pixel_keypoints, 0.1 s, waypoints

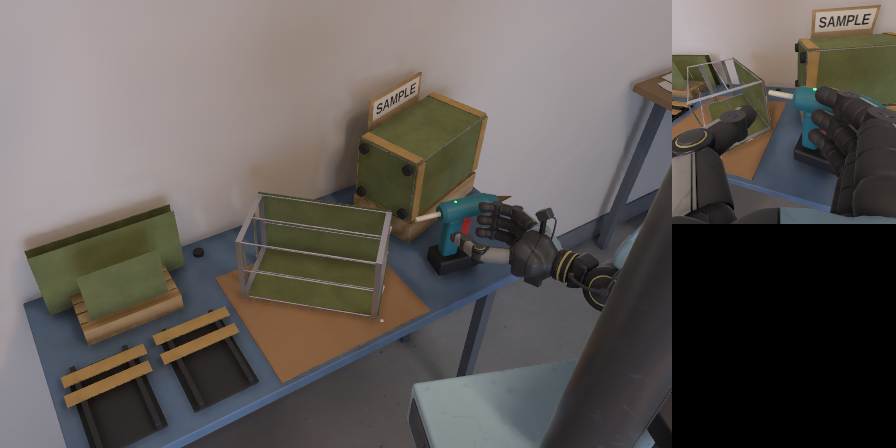R 279 12 1218, -73 -34 59, 68 -37 63, 68, tips 0 -47 176, 30 45 178, 0 45 178, -30 45 178. Base. Camera 986, 3 -76 -65

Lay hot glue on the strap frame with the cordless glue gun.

R684580522623547538656526527t500500500i500500500m500500500r500500500 B499500500
